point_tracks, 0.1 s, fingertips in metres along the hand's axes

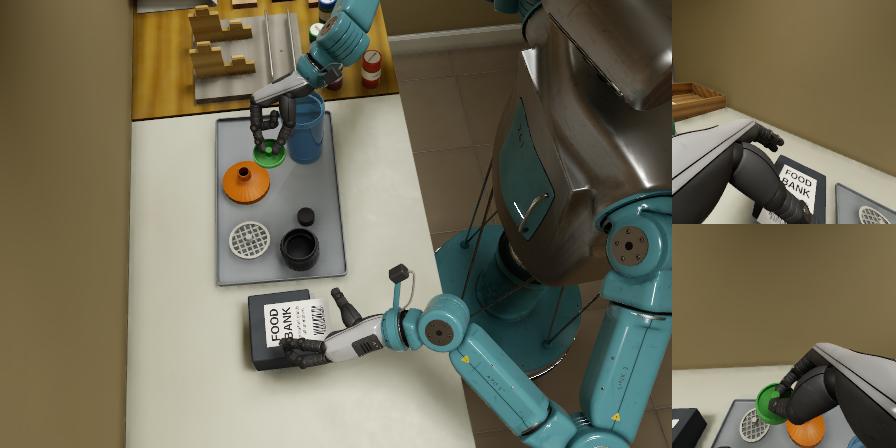R -118 -136 1085, -13 93 34, -98 -17 8, 1, tips 15 35 124, 16 56 125, 6 45 63. L -38 154 1000, -60 -24 76, 67 -67 32, 96, tips 15 12 123, 21 -106 124, 4 -106 125. Base. Camera 1119, 0 -44 -90
0: (274.4, 76.1, 1.044)
1: (273.6, 146.3, 1.084)
2: (262.0, 144.4, 1.086)
3 thumb: (0.015, 0.035, 0.124)
4 index: (0.016, 0.056, 0.125)
5 middle: (0.006, 0.045, 0.063)
10: (358.4, 347.7, 0.909)
11: (335.5, 293.1, 1.019)
12: (286.5, 344.5, 0.982)
13 thumb: (0.015, 0.012, 0.123)
14 index: (0.021, -0.106, 0.124)
15 middle: (0.004, -0.106, 0.125)
base: (0.000, 0.000, 0.000)

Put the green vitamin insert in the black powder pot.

0: (291.5, 105.9, 1.045)
1: (284.8, 174.4, 1.084)
2: (274.0, 171.6, 1.087)
3 thumb: (0.016, 0.043, 0.122)
4 index: (0.018, 0.047, 0.122)
